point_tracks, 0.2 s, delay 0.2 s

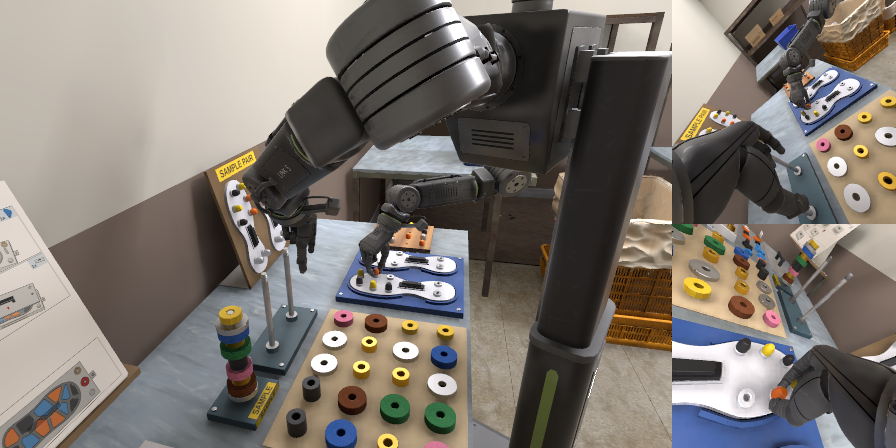R 101 123 1045, 2 92 40, -83 24 -51, 4, tips 13 27 104, 14 49 103, 5 38 52, -9 36 47, -19 35 43. L -50 57 711, 3 91 40, -14 40 -90, 38, tips 13 -5 104, 12 -73 105, 5 -36 63, -9 -33 55, -18 -33 50. Base. Camera 572, -3 -92 -40
0: (375.3, 228.2, 0.997)
1: (377.9, 269.3, 1.051)
2: (370.6, 272.1, 1.039)
3: (0.013, 0.027, 0.104)
4: (0.014, 0.049, 0.103)
5: (0.005, 0.038, 0.052)
6: (-0.009, 0.036, 0.047)
7: (-0.019, 0.035, 0.043)
10: (301.7, 190.6, 0.663)
11: (302.8, 263.6, 0.685)
12: (309.5, 247.9, 0.737)
13: (0.013, -0.005, 0.104)
14: (0.012, -0.073, 0.105)
15: (0.005, -0.036, 0.063)
16: (-0.009, -0.033, 0.055)
17: (-0.018, -0.033, 0.050)
base: (0.000, 0.000, 0.000)

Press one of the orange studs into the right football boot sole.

0: (375.2, 229.1, 0.999)
1: (378.8, 269.9, 1.054)
2: (371.0, 273.0, 1.041)
3: (0.013, 0.025, 0.104)
4: (0.014, 0.051, 0.103)
6: (-0.009, 0.035, 0.047)
7: (-0.018, 0.035, 0.043)
10: (300.0, 190.6, 0.664)
11: (301.4, 263.5, 0.686)
12: (308.1, 247.9, 0.738)
13: (0.012, -0.004, 0.104)
14: (0.012, -0.074, 0.105)
